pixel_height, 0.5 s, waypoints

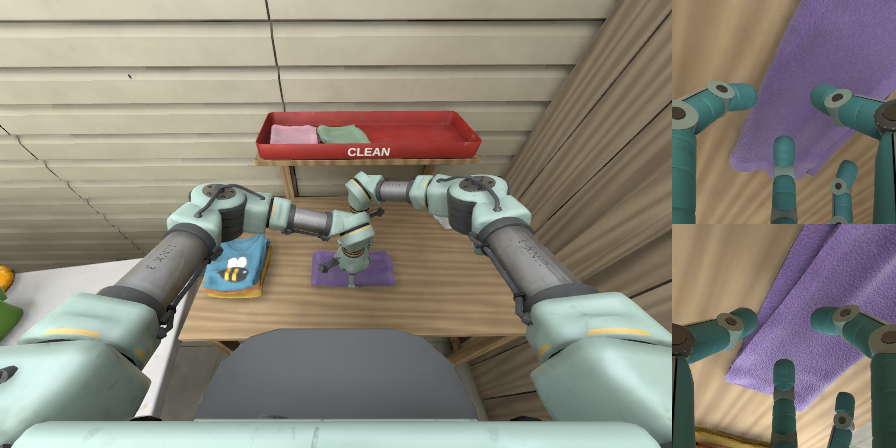R 62 628 464, -3 100 -5, -1 -5 -100, 44, tips 0 -30 147, 26 15 147, -26 15 147. L 49 627 353, 3 100 9, -83 -2 56, 45, tips 0 30 146, 26 -15 147, -26 -15 147. Base. Head 0 48. Camera 700, 0 75 66, 100 0 0

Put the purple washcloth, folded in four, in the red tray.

R351251023501500497501t500501500i500500500m500500500 L352280023499493503500t500500500i500500500m500500500 B500500500
